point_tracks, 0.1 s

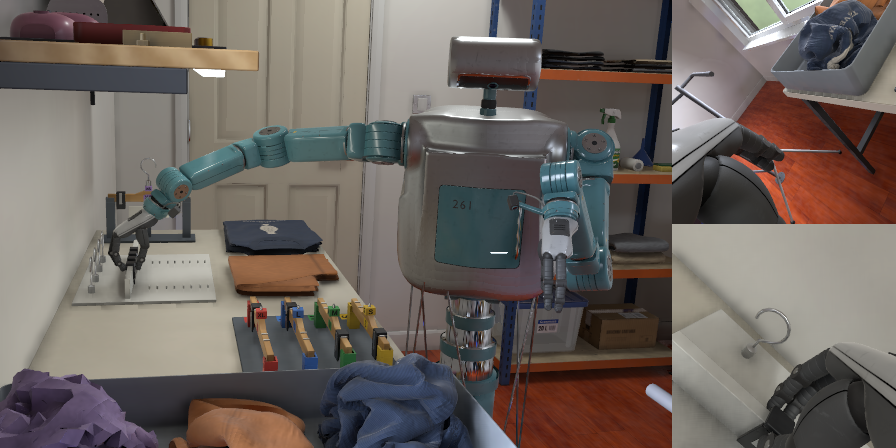R -500 99 1787, -4 98 20, -98 0 -21, 19, tips 15 30 124, 24 64 125, 6 64 125. L 382 126 1321, -4 98 21, 17 -20 96, 96, tips 15 12 123, 21 -106 124, 4 -106 125. Base. Camera 548, 4 -98 -21
0: (128.5, 215.2, 1.763)
1: (137.6, 263.5, 1.791)
2: (121.1, 263.8, 1.783)
3: (0.015, 0.030, 0.124)
4: (0.024, 0.064, 0.125)
5: (0.006, 0.064, 0.125)
10: (554.4, 227.8, 1.296)
11: (544.2, 283.9, 1.377)
12: (551.1, 302.8, 1.265)
13: (0.015, 0.012, 0.123)
14: (0.021, -0.106, 0.124)
15: (0.004, -0.106, 0.125)
base: (0.000, 0.000, 0.000)

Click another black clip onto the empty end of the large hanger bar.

0: (128.5, 215.3, 1.763)
1: (134.2, 263.7, 1.790)
2: (124.6, 263.8, 1.785)
3: (0.016, 0.041, 0.121)
4: (0.023, 0.060, 0.124)
5: (0.006, 0.060, 0.123)
